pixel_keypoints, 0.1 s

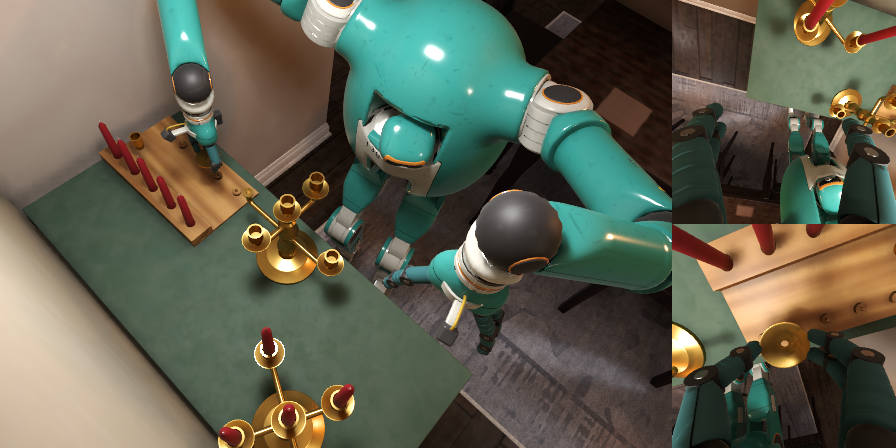R -301 -158 1052, -13 46 88, -54 -77 32, 50, tips 0 -33 145, 12 33 147, -12 33 146. L 139 116 605, -10 47 88, -85 -50 17, 126, tips 0 75 145, 12 -74 147, -12 -74 147. Base. Camera 1014, 10 -47 -88

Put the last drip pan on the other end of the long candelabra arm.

R369350485383412491369389483t500504499i500497500m500496499 L633579500 B500500500
